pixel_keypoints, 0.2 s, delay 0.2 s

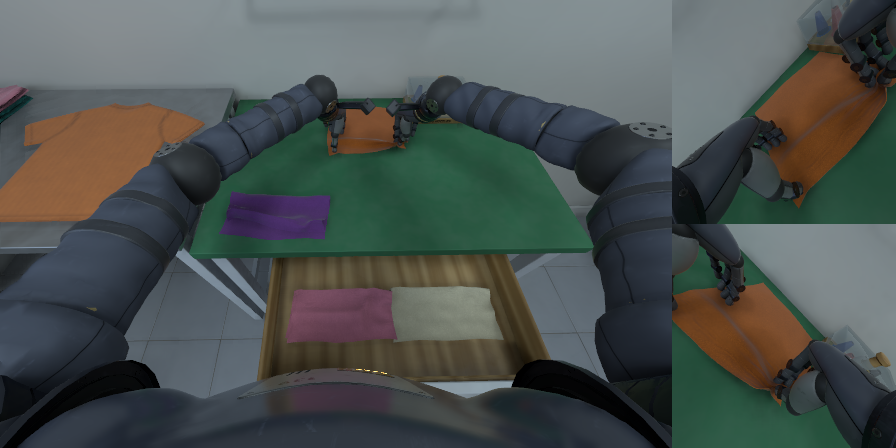R 185 -249 740, -1 53 85, -23 -83 51, 0, tips 14 37 122, 21 49 125, 3 54 124, -13 47 122, -27 49 110. L 4 -253 743, 1 52 85, -20 83 -51, 65, tips 15 -6 125, 21 -87 125, 4 -86 125, -12 -87 121, -28 -89 109. Base. Head 0 57. Camera 1264, 0 -54 -84

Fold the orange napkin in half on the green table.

R572317505562377504560371504t506534482i497476487m501492496r500501500l500501500 L500318509497387511502362504t500499499i500501500m500499500r499500500l500500500 B500500500
